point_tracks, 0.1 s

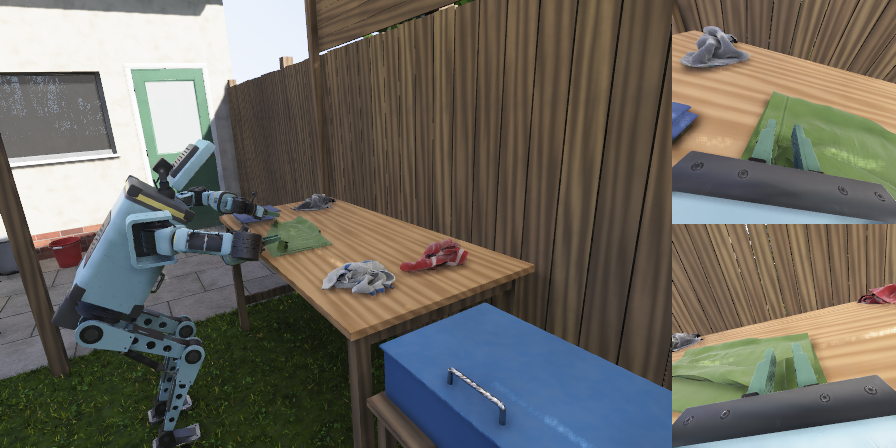R -258 61 1667, 87 -22 43, 47 21 -85, 24. L -319 -51 2036, 83 18 52, 48 21 -85, 23. Base. Camera 776, -6 -96 -28
0: (248.9, 243.7, 1.615)
1: (274.0, 235.7, 1.685)
2: (277.5, 238.2, 1.648)
10: (253.7, 208.9, 1.974)
11: (276.5, 214.3, 2.018)
12: (273.7, 212.7, 2.054)
base: (0.000, 0.000, 0.000)

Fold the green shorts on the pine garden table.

0: (246.7, 244.3, 1.609)
1: (271.5, 235.7, 1.684)
2: (275.8, 238.9, 1.637)
10: (252.2, 209.1, 1.971)
11: (275.5, 214.7, 2.010)
12: (271.9, 212.8, 2.057)
